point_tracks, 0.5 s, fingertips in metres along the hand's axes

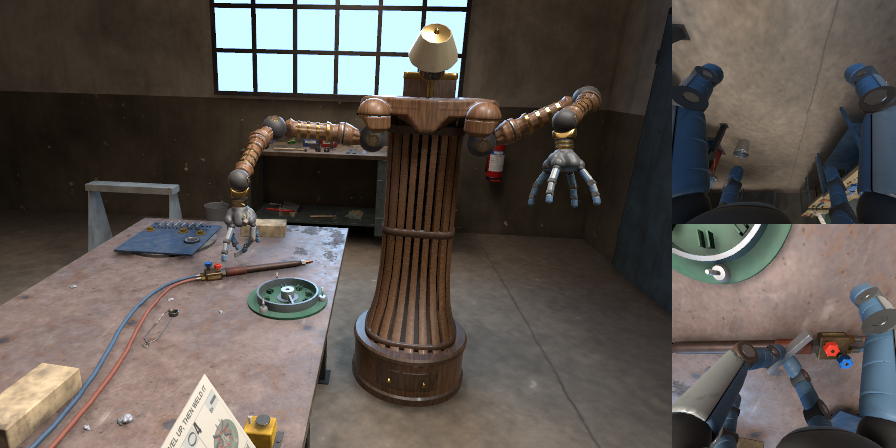R -380 98 1884, -2 95 31, -91 -15 38, 1, tips 0 -10 178, 116 0 177, 0 11 178, -116 0 177. L 793 -80 1633, -4 100 -2, 73 4 68, 195, tips 0 110 179, 110 0 179, 0 -110 179, -110 0 179. Base. Camera 1571, 3 -95 -31
0: (239.7, 219.0, 1.847)
1: (243.1, 247.8, 1.880)
2: (238.7, 246.9, 1.888)
3 thumb: (0.000, -0.010, 0.178)
4 index: (0.116, 0.000, 0.177)
5 middle: (0.000, 0.011, 0.178)
6 ring: (-0.116, 0.000, 0.177)
10: (562.5, 166.0, 1.635)
11: (573.2, 202.3, 1.706)
12: (548.6, 197.9, 1.560)
13 thumb: (0.000, 0.110, 0.179)
14 index: (0.110, 0.000, 0.179)
15 middle: (0.000, -0.110, 0.179)
16 ring: (-0.110, 0.000, 0.179)
base: (0.000, 0.000, 0.000)

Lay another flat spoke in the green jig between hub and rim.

0: (258.4, 231.5, 1.740)
1: (261.3, 261.8, 1.772)
2: (256.9, 260.8, 1.780)
3 thumb: (0.000, 0.014, 0.161)
5 middle: (0.000, -0.025, 0.148)
10: (562.6, 166.1, 1.635)
11: (573.3, 202.4, 1.706)
12: (548.7, 198.0, 1.560)
